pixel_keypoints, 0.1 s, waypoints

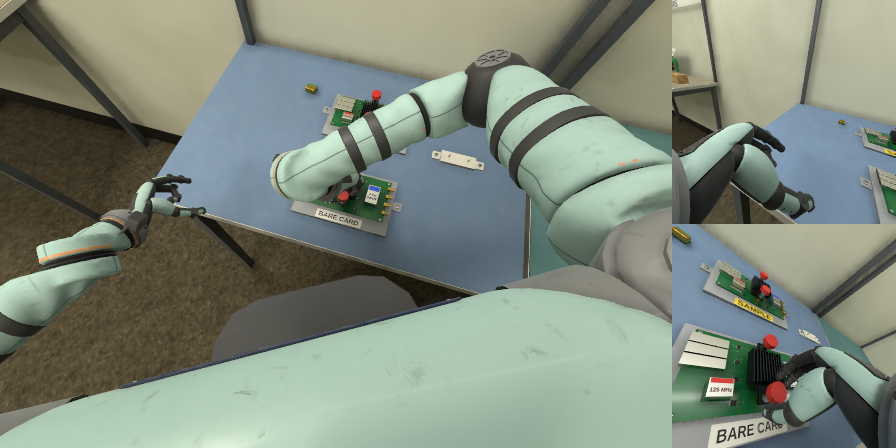R 14 -63 618, -2 39 92, 83 -51 23, 30, tips 12 18 105, 20 61 105, 5 61 105. L -274 -55 537, 64 -11 76, 53 79 -32, 42, tips 13 -2 104, 13 -77 105, 5 -36 62. Base. Head -14 63. Camera 609, 2 -39 -92

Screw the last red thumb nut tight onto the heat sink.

R508407501499465499512445502t500499500i500500501m500500500 L281460500363473502352440499t500501500i500500500m500500500 B500500500 E501498
